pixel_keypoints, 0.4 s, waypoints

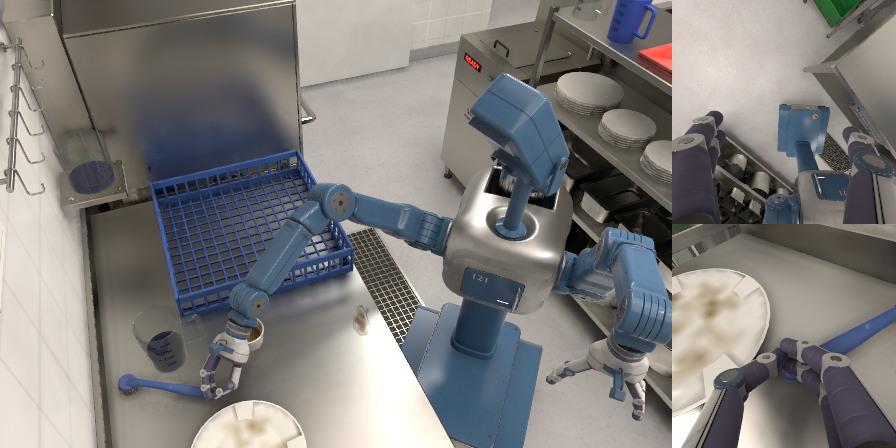R -288 399 1287, -36 93 0, -88 -33 35, 0, tips 0 -4 145, 12 4 146, -12 3 146. L 475 310 999, 0 72 70, -92 -28 29, 126, tips 0 75 145, 12 -74 147, -12 -74 147. Camera 1218, 0 -72 -70

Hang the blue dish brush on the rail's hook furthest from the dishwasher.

R397680502382753502376747502t500502500i500498499m500498499 L780698499715728499798772499
